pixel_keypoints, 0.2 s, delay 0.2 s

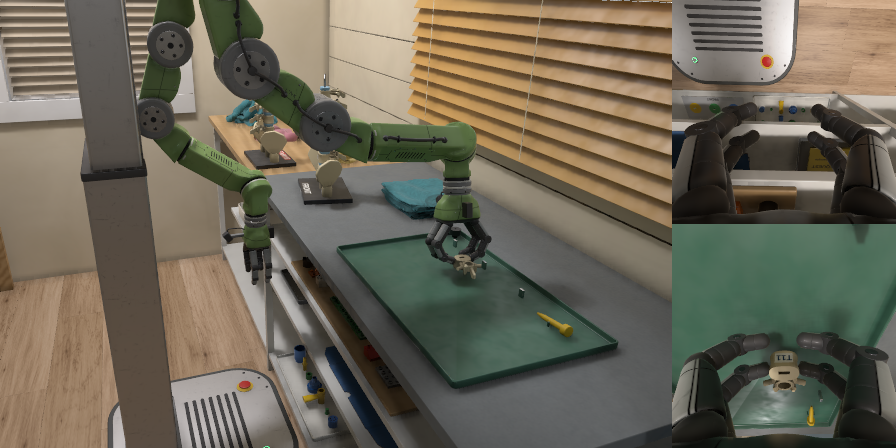R 264 81 1226, 5 98 18, 96 -9 27, 26, tips 18 -21 131, 18 21 131, -18 23 132, -18 -24 132. L -219 137 1580, -2 92 39, -35 -37 86, 59, tips 18 38 146, 18 -38 147, -18 -38 147, -18 38 147. Base. Camera 1320, 2 -92 -39

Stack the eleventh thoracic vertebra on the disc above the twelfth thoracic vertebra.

R616416531612498529626493532t500501499i500500499m500493497r500507497 L420513500418561502425582498t500500500i500499500m500500500r500500500 B500500500
